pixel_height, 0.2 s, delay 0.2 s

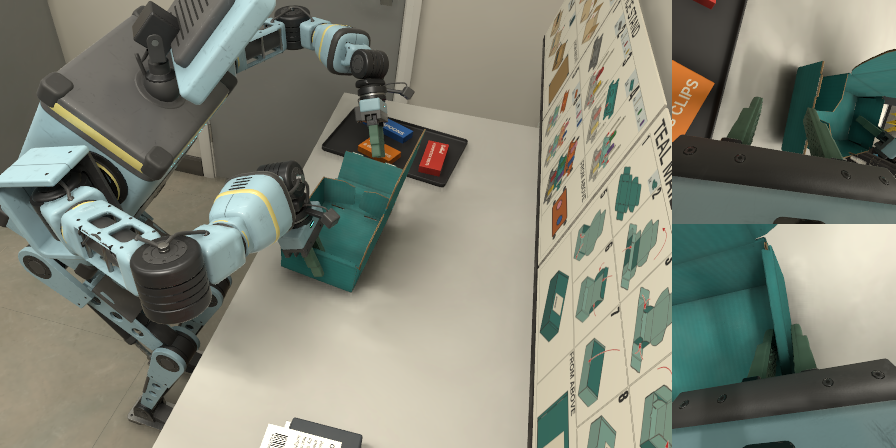R 5 844 785, 37 92 -12, -32 1 -95, 18. L 137 810 1129, 14 77 -63, -26 -58 -77, 51. Base. Camera 893, 3 68 73, 100 -4 0

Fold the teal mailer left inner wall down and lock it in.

R319265048500500500488 L369174060480500507511 B500500500
